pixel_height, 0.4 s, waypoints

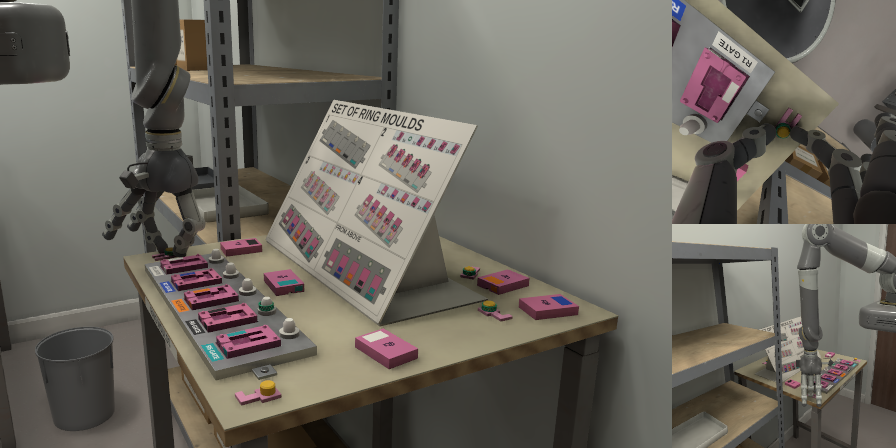R -300 352 1065, -3 100 2, -88 -3 47, 18, tips 0 -23 175, 30 118 162, 0 19 177, -30 118 162. Base. Camera 376, 0 28 96, 100 0 0

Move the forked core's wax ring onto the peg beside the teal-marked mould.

R169241027500500500485t500504499i500487509m500497499r500487509 B500500500
